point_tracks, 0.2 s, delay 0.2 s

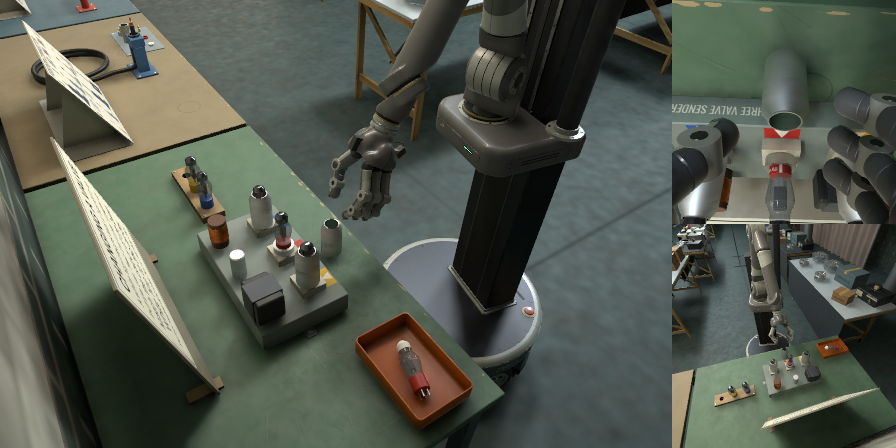R 25 -53 1169, -41 83 38, 54 56 -63, 65, tips 0 -46 176, 30 43 178, 0 43 178, -30 43 178. Base. Camera 880, 1 -74 -67
0: (369.4, 152.7, 1.123)
1: (335.9, 189.6, 1.196)
2: (356.9, 209.8, 1.143)
3: (0.000, -0.046, 0.176)
4: (0.030, 0.043, 0.178)
5: (0.000, 0.043, 0.178)
6: (-0.030, 0.043, 0.178)
base: (0.000, 0.000, 0.000)

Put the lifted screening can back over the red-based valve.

0: (373.3, 153.2, 1.129)
1: (338.9, 189.7, 1.200)
2: (360.1, 210.0, 1.147)
4: (0.030, 0.044, 0.178)
6: (-0.030, 0.044, 0.178)
